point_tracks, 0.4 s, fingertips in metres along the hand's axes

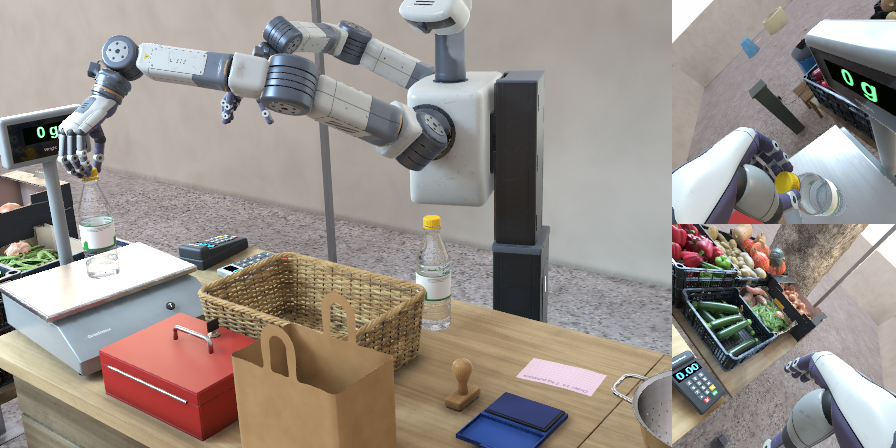R -215 -255 2030, 6 95 32, -93 -6 35, 96, tips 15 -12 123, 21 106 124, 4 106 125, -13 107 122, -28 104 102. L -476 -106 1593, 6 95 32, 75 -26 61, 22, tips 16 -27 124, 21 -62 125, 4 -65 125, -12 -58 122, -28 -60 109. Base. Camera 705, -6 -95 -32
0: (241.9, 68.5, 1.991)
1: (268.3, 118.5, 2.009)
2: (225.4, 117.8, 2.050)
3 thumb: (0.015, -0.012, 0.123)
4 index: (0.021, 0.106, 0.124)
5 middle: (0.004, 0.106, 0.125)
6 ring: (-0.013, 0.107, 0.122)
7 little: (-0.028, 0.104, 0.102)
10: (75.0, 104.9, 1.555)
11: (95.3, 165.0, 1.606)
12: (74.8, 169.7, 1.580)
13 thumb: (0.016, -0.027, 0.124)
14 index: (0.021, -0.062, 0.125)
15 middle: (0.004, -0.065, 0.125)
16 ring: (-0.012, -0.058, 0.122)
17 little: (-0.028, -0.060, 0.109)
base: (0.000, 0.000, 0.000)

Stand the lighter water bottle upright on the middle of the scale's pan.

0: (242.0, 68.5, 1.991)
1: (268.4, 118.4, 2.009)
2: (225.5, 117.8, 2.050)
10: (75.1, 105.7, 1.555)
11: (91.7, 166.5, 1.602)
12: (78.5, 169.5, 1.585)
13 thumb: (0.016, -0.045, 0.119)
14 index: (0.021, -0.054, 0.123)
15 middle: (0.005, -0.056, 0.121)
